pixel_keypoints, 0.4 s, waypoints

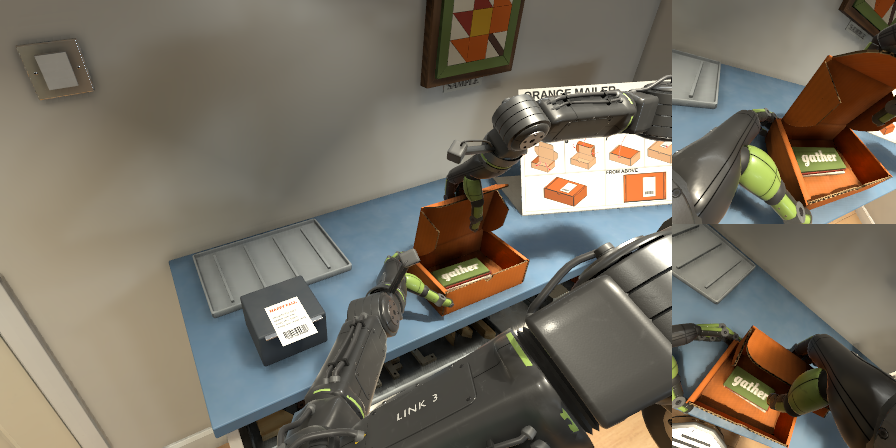R 243 -10 816, 12 89 44, -39 -36 85, 58, tips 16 22 126, 21 93 128, 4 96 126, -12 96 122, -28 102 103. L 176 107 839, 81 16 56, 42 51 -75, 96, tips 14 22 118, 21 -116 117, 5 -115 120, -12 -111 119, -28 -106 101. Base. Camera 620, -4 -81 -58

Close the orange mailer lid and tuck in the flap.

R621361494636463488620456461t498508497i501479497m500481499r500497500l500501500 L543572500608609500573555500t500474507i499516506m499510502r501502501l499498498 B500500500
